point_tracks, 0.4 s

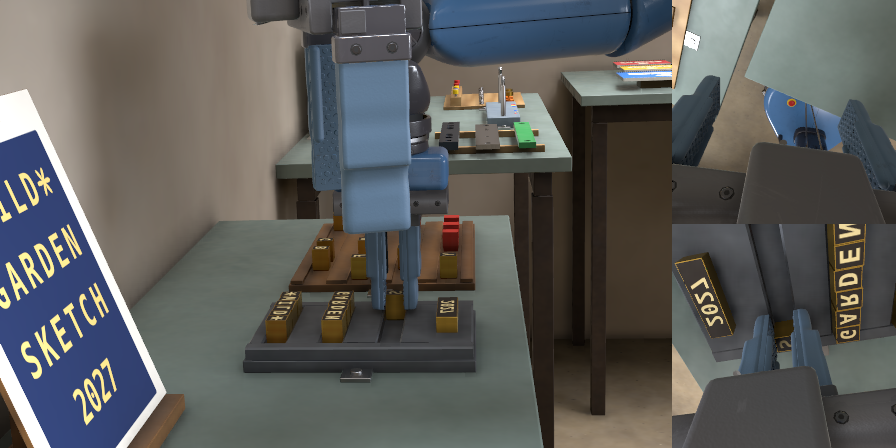R 51 59 957, 4 97 22, -99 2 12, 16. L 10 -20 529, 5 97 22, -14 -21 97, 94. Base. Camera 1125, -5 -97 -22
0: (389.4, 153.6, 0.931)
1: (414.7, 290.9, 0.955)
2: (373.2, 291.2, 0.959)
10: (343.9, -78.4, 0.503)
11: (337.7, 163.0, 0.584)
12: (376.8, 205.1, 0.474)
base: (0.000, 0.000, 0.000)

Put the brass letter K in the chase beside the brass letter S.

0: (389.3, 148.8, 0.930)
1: (421.3, 286.2, 0.954)
2: (365.8, 286.6, 0.960)
10: (343.9, -78.4, 0.503)
11: (337.6, 162.9, 0.585)
12: (376.7, 204.9, 0.474)
